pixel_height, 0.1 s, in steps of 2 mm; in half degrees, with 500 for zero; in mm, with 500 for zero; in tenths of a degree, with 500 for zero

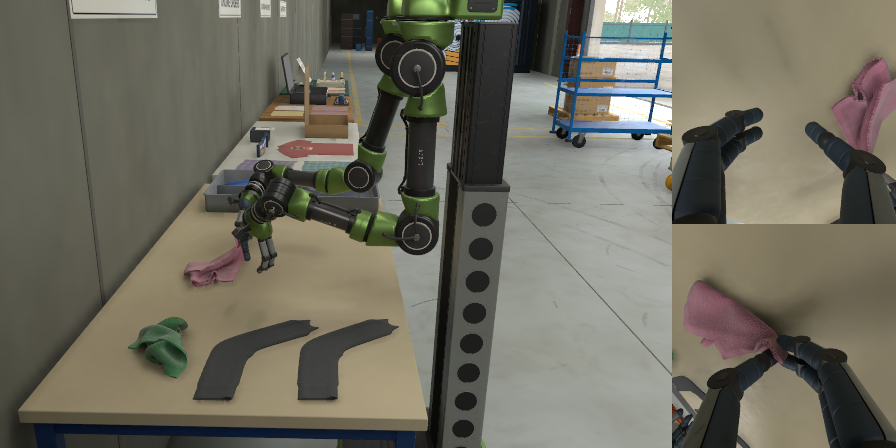R -286 675 1825, -16 91 -39, 35 42 84, 0, tips 0 -9 144, 12 1 146, -12 1 145. L -206 624 1508, -10 98 18, -73 -19 66, 46, tips 0 32 145, 12 -31 146, -12 -31 147. Base. Camera 1556, 1 32 95, 100 -2 0

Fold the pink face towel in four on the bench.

R242237440500500500501t500525485i500481489m500482490 L252259465499500500490t500495500i500505500m500505500 B500500500
